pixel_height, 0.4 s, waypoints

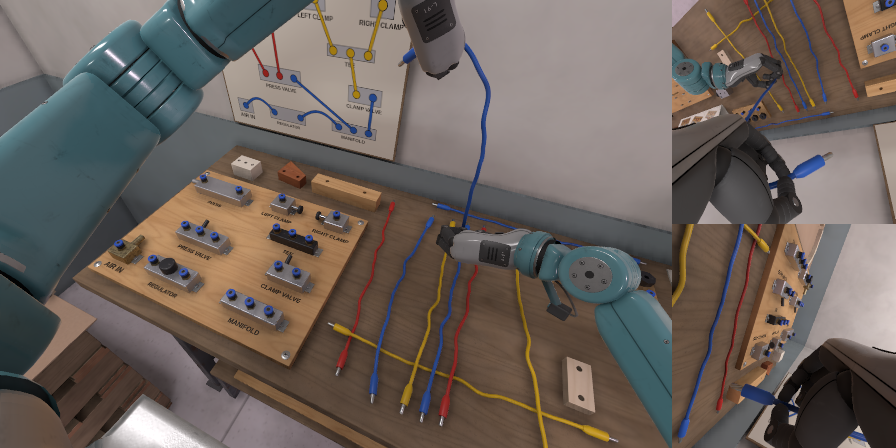R 222 428 394, 4 47 88, -100 3 3, 0, tips 18 35 107, 19 53 108, 6 43 74. L 129 136 469, 29 31 91, -46 -79 41, 0, tips 18 -39 105, 19 -52 108, 6 -45 62. Base. Head 25 46. Camera 585, 0 72 70, 100 0 0

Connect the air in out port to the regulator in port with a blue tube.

R460229165500501500500t503525483i505477481m500500495 L432045446497500497501t503479486i505521482m500500500
